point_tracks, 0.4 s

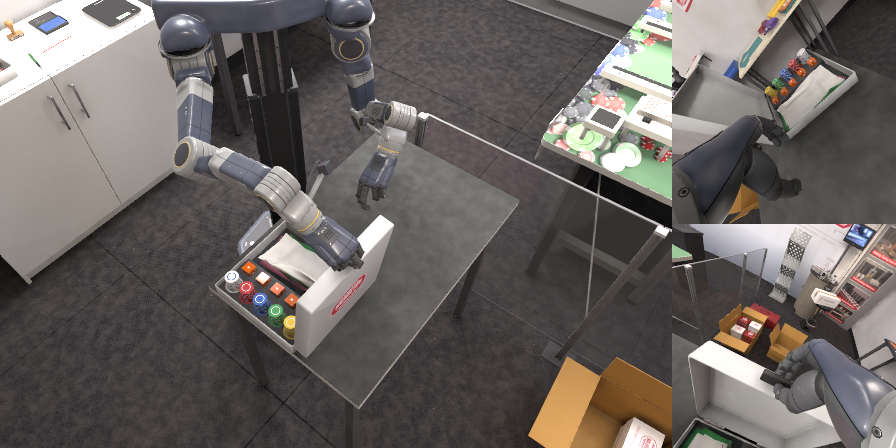R 26 70 1113, 19 45 87, 77 48 -42, 6, tips 16 37 123, 24 59 125, 7 58 124, -10 43 56, -22 42 51. L 105 -77 1441, 12 67 74, 65 -61 45, 59, tips 15 -10 124, 24 -84 126, 6 -84 125, -10 -40 66, -22 -39 59. Base. Camera 1284, -2 -60 -80
0: (336.4, 231.5, 1.008)
1: (342.3, 252.5, 1.118)
2: (351.8, 258.6, 1.107)
3: (0.016, 0.037, 0.123)
4: (0.024, 0.059, 0.125)
5: (0.007, 0.058, 0.124)
6: (-0.010, 0.043, 0.056)
7: (-0.022, 0.042, 0.051)
10: (369.6, 163.3, 1.353)
11: (381.3, 187.3, 1.459)
12: (363.8, 204.0, 1.424)
13: (0.015, -0.010, 0.124)
14: (0.024, -0.084, 0.126)
15: (0.006, -0.084, 0.125)
16: (-0.010, -0.040, 0.066)
17: (-0.022, -0.039, 0.059)
base: (0.000, 0.000, 0.000)

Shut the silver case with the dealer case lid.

0: (312.9, 215.1, 1.028)
1: (326.5, 240.8, 1.132)
2: (333.5, 244.7, 1.122)
3: (0.017, 0.044, 0.121)
4: (0.023, 0.055, 0.124)
5: (0.006, 0.055, 0.123)
7: (-0.021, 0.042, 0.051)
10: (369.2, 163.1, 1.353)
11: (381.1, 187.1, 1.459)
12: (363.5, 203.8, 1.424)
15: (0.006, -0.084, 0.126)
17: (-0.021, -0.039, 0.059)
